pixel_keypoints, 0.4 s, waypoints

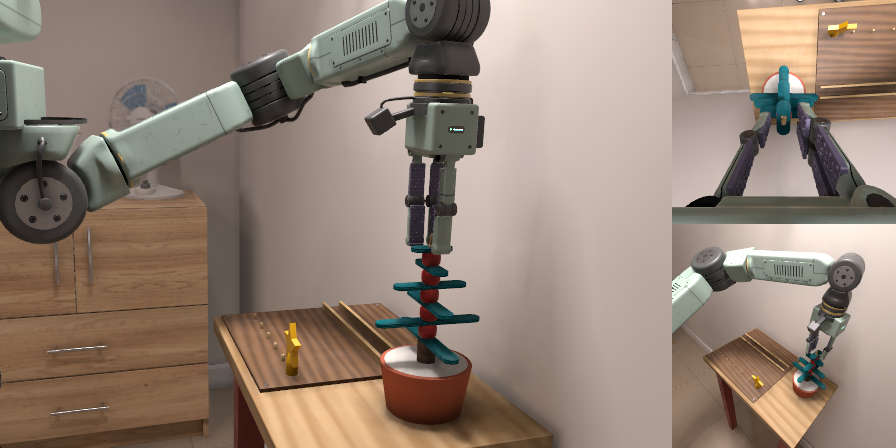R 112 11 764, -3 98 18, -26 -18 95, 34. Base. Camera 353, 3 -98 -18

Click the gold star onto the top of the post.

R602326494606490495586479494 B500500500
